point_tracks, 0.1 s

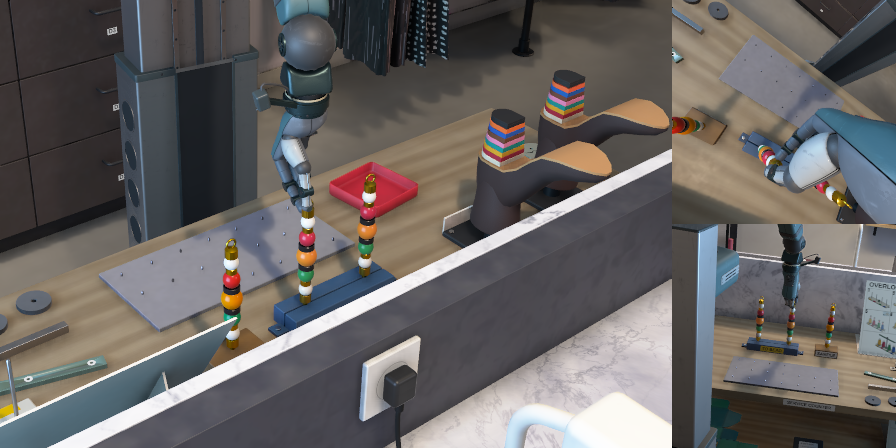R -45 -31 1616, 25 97 0, -40 11 91, 4, tips 20 33 124, 16 59 125, 7 45 62. Base. Camera 1048, 4 -84 -54
0: (282.7, 121.4, 1.616)
1: (307.0, 200.8, 1.605)
2: (300.7, 202.9, 1.627)
3: (0.020, 0.033, 0.124)
4: (0.016, 0.059, 0.125)
5: (0.007, 0.045, 0.062)
base: (0.000, 0.000, 0.000)

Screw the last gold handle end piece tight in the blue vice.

0: (284.6, 122.7, 1.616)
1: (311.3, 201.3, 1.598)
2: (301.4, 204.7, 1.632)
3: (0.018, 0.023, 0.124)
4: (0.016, 0.070, 0.125)
5: (0.007, 0.045, 0.064)
base: (0.000, 0.000, 0.001)
